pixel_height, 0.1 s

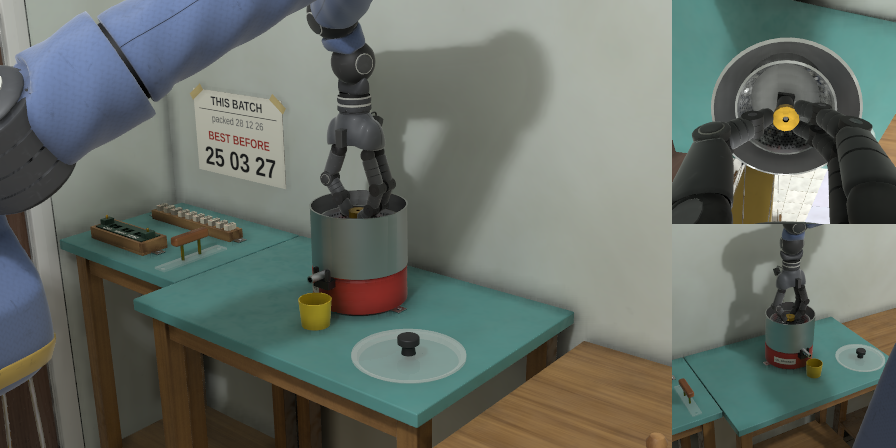R 23 507 1602, 0 100 0, 80 0 -60, 24, tips 0 -24 176, 15 22 177, -15 23 178. Camera 684, -1 32 95, 100 3 0

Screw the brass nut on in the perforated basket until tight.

R356206178500551500486t500508497i500493498m500492497
